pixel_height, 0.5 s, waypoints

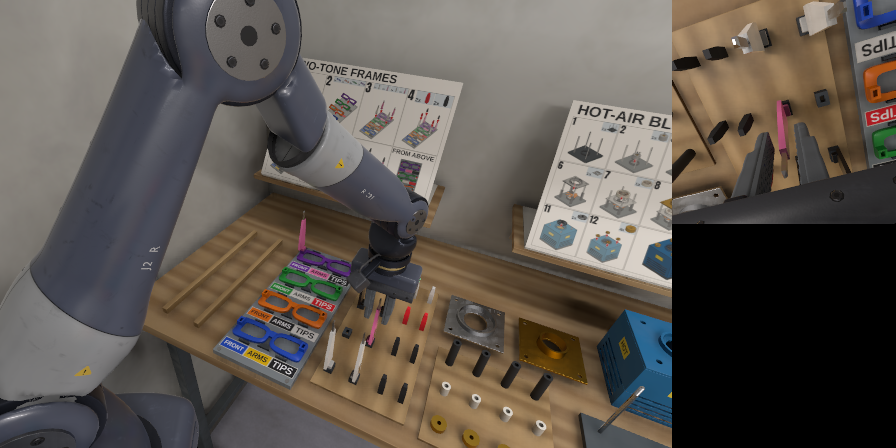R 113 484 443, 0 100 0, -92 0 40, 22. Camera 568, 4 55 83, 100 -8 0

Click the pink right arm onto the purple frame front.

R376313083500500500478
